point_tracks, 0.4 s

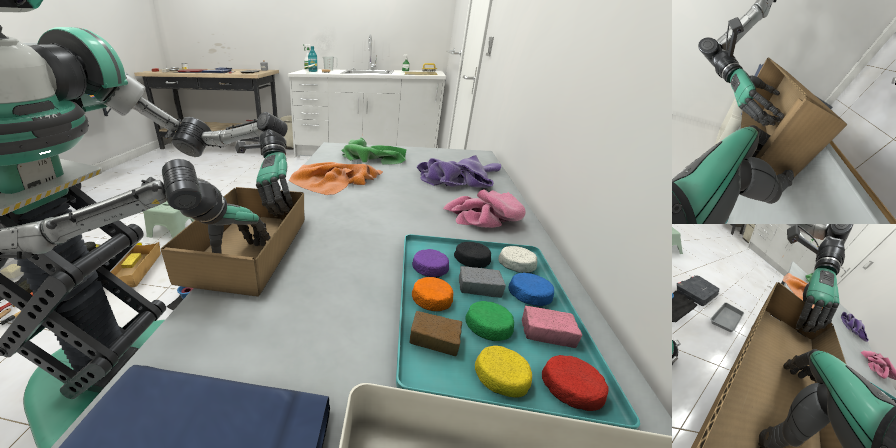R -208 60 721, 2 88 48, 40 -45 80, 92, tips 17 -5 124, 21 103 125, 4 102 125, -12 102 121, -28 101 104. L -145 -38 876, 30 90 32, 22 -39 89, 4, tips 16 -41 122, 22 -60 125, 5 -60 125, -12 -62 121, -28 -62 109. Base. Camera 1228, 0 -88 -47
0: (225.4, 199.3, 0.663)
1: (217.4, 266.3, 0.676)
2: (251.6, 238.5, 0.766)
3: (0.017, -0.005, 0.124)
4: (0.021, 0.103, 0.125)
5: (0.004, 0.102, 0.125)
6: (-0.012, 0.102, 0.121)
7: (-0.028, 0.101, 0.104)
10: (260.5, 162.9, 0.838)
11: (279.7, 206.4, 0.887)
12: (276.2, 209.7, 0.865)
13: (0.016, -0.041, 0.122)
14: (0.022, -0.060, 0.125)
15: (0.005, -0.060, 0.125)
16: (-0.012, -0.062, 0.121)
17: (-0.028, -0.062, 0.109)
base: (0.000, 0.000, 0.000)

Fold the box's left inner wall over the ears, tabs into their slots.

0: (225.9, 206.0, 0.668)
1: (218.8, 270.4, 0.685)
2: (248.6, 246.8, 0.763)
3: (0.018, -0.004, 0.124)
5: (0.004, 0.094, 0.127)
6: (-0.012, 0.103, 0.121)
7: (-0.028, 0.102, 0.104)
10: (246.1, 170.3, 0.839)
11: (278.3, 207.1, 0.882)
12: (275.6, 210.4, 0.865)
13: (0.016, -0.053, 0.119)
14: (0.020, -0.054, 0.123)
15: (0.004, -0.055, 0.122)
16: (-0.012, -0.060, 0.120)
17: (-0.027, -0.061, 0.109)
